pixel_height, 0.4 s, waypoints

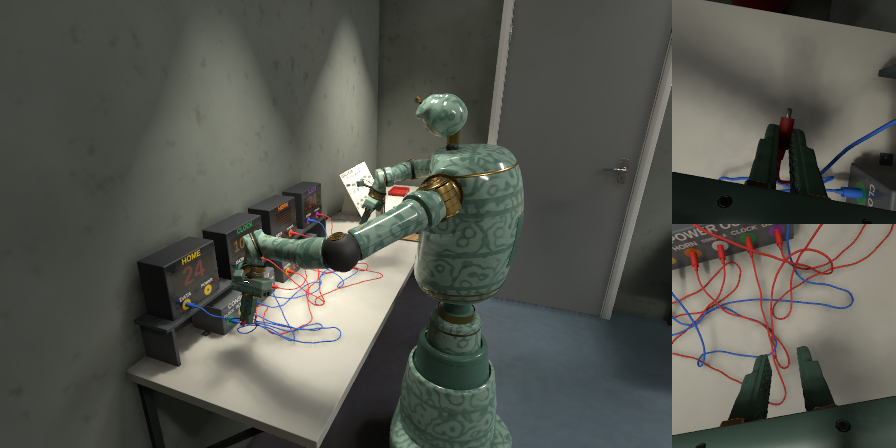R 106 541 1511, -37 91 16, 39 0 92, 26. L -263 621 939, -17 94 -30, -88 0 48, 11. Base. Camera 753, -1 34 94, 100 2 0

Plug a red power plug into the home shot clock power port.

R363220212 L247307151498545502489 B500500500
